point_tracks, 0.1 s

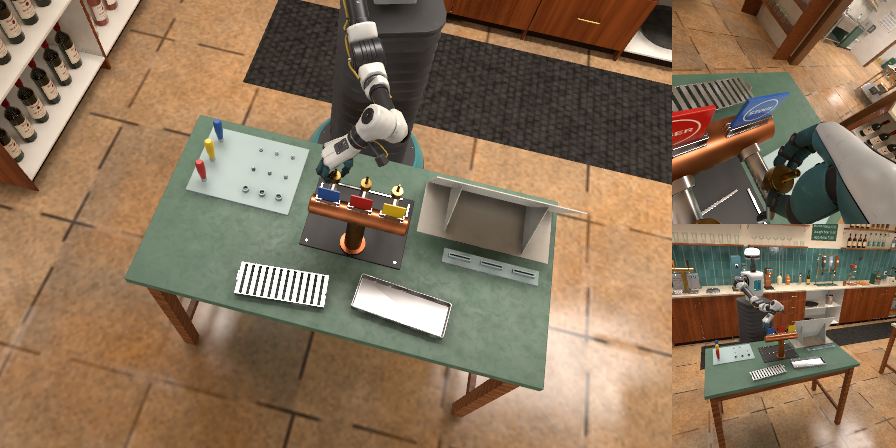R -2 -136 1556, -6 45 89, -95 23 -18, 24, tips 14 27 124, 24 67 125, 6 66 125, -10 41 57, -22 41 51. Base. Camera 1552, 6 -45 -89
0: (337.1, 150.4, 1.449)
1: (341.9, 173.0, 1.560)
2: (326.8, 176.5, 1.552)
3: (0.014, 0.027, 0.124)
4: (0.024, 0.067, 0.125)
5: (0.006, 0.066, 0.125)
6: (-0.010, 0.041, 0.057)
7: (-0.022, 0.041, 0.051)
base: (0.000, 0.000, 0.000)

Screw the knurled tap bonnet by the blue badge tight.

0: (337.0, 150.5, 1.449)
1: (339.3, 174.0, 1.558)
2: (329.2, 175.7, 1.553)
3: (0.017, 0.043, 0.120)
4: (0.023, 0.060, 0.123)
5: (0.005, 0.059, 0.123)
6: (-0.010, 0.043, 0.056)
7: (-0.021, 0.042, 0.050)
